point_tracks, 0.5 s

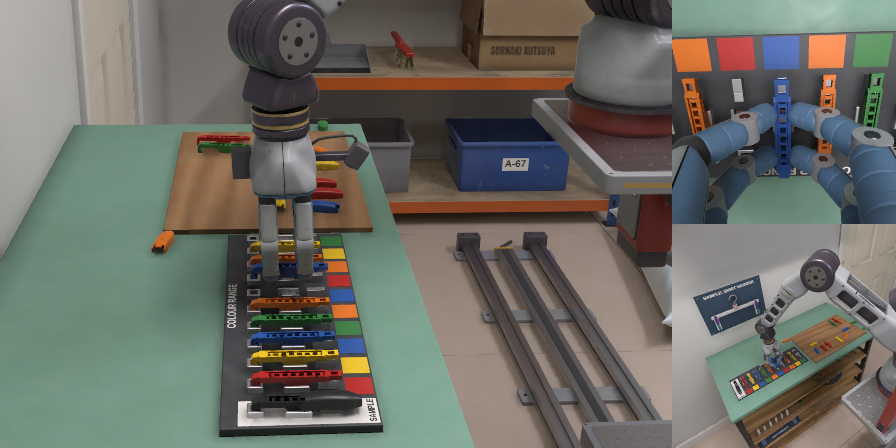R -53 43 1104, 2 92 39, 8 38 -92, 7, tips 18 -12 146, 18 11 146, -18 11 146, -18 -12 146. Base. Camera 511, 2 -92 -38
0: (281.6, 158.8, 1.057)
1: (285.9, 257.5, 1.116)
2: (286.8, 268.0, 1.091)
3: (0.018, -0.012, 0.146)
4: (0.018, 0.011, 0.146)
5: (-0.018, 0.011, 0.146)
6: (-0.018, -0.012, 0.146)
base: (0.000, 0.000, 0.000)

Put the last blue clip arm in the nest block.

0: (280.6, 158.1, 1.059)
1: (285.1, 258.1, 1.115)
2: (285.8, 265.8, 1.096)
3: (0.018, -0.005, 0.143)
4: (0.018, -0.001, 0.141)
5: (-0.018, -0.002, 0.141)
6: (-0.018, -0.001, 0.141)
